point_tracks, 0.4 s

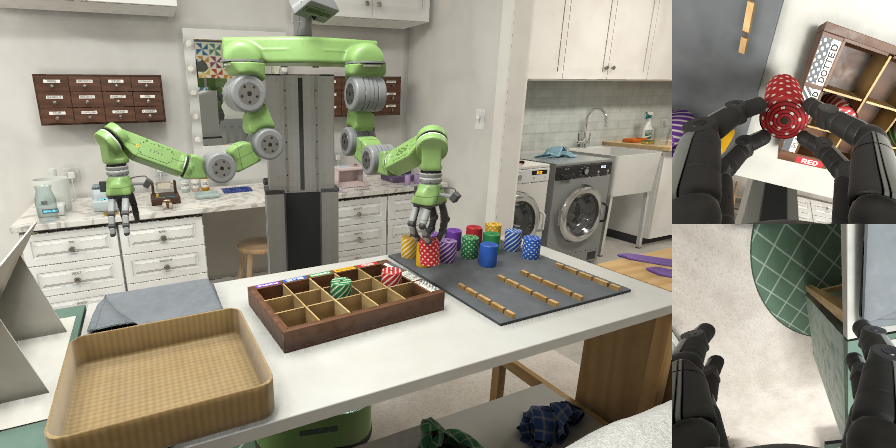R -629 2 1341, 1 96 27, 22 26 -94, 126, tips 18 -74 147, 18 74 147, -18 74 147, -18 -74 147. L 253 34 1229, 2 96 28, -75 20 -63, 33, tips 19 25 146, 18 -24 146, -18 -21 146, -18 22 145. Base. Camera 535, -1 -96 -27
0: (118.6, 184.3, 1.308)
1: (129.7, 217.6, 1.409)
2: (118.7, 230.7, 1.272)
3: (0.018, -0.074, 0.147)
4: (0.018, 0.074, 0.147)
5: (-0.018, 0.074, 0.147)
6: (-0.018, -0.074, 0.147)
10: (428.9, 192.5, 1.195)
11: (421.1, 237.5, 1.212)
12: (433.2, 233.2, 1.246)
13: (0.019, 0.025, 0.146)
14: (0.018, -0.024, 0.146)
15: (-0.018, -0.021, 0.146)
16: (-0.018, 0.022, 0.145)
base: (0.000, 0.000, 0.000)

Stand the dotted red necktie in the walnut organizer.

0: (118.7, 184.2, 1.308)
1: (129.8, 217.6, 1.410)
2: (118.7, 230.6, 1.272)
10: (413.7, 201.2, 1.119)
11: (406.2, 248.0, 1.143)
12: (418.0, 245.5, 1.161)
13: (0.019, 0.018, 0.144)
14: (0.018, -0.014, 0.143)
15: (-0.018, -0.015, 0.144)
16: (-0.018, 0.015, 0.143)
